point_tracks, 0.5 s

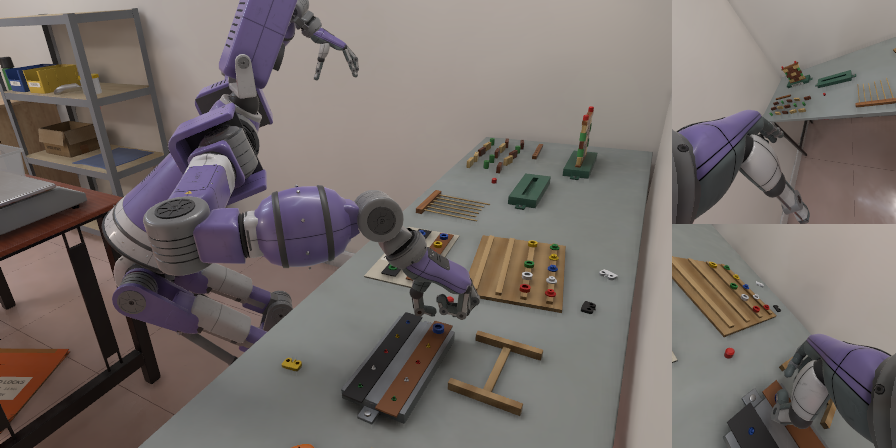R 178 155 811, 6 90 43, 99 0 -13, 12, tips 17 28 107, 17 66 108, 6 43 74, -10 40 66. L 0 -453 1489, 6 90 43, -99 11 -9, 96, tips 15 12 123, 21 -106 124, 4 -106 125, -13 -107 122. Camera 541, -6 -90 -43
0: (445.1, 253.6, 0.759)
1: (432.8, 316.8, 0.813)
2: (452.3, 317.2, 0.809)
3: (0.017, 0.028, 0.107)
4: (0.017, 0.066, 0.108)
5: (0.006, 0.043, 0.074)
6: (-0.010, 0.040, 0.066)
10: (332.3, 31.4, 1.437)
11: (315.9, 75.3, 1.483)
12: (353.7, 72.1, 1.494)
13: (0.015, 0.012, 0.123)
14: (0.021, -0.106, 0.124)
15: (0.004, -0.106, 0.125)
16: (-0.013, -0.107, 0.122)

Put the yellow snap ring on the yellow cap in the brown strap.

0: (480.9, 222.5, 0.828)
1: (467.4, 282.7, 0.882)
2: (485.6, 282.9, 0.878)
10: (332.4, 31.5, 1.437)
11: (316.0, 75.4, 1.483)
12: (353.8, 72.1, 1.494)
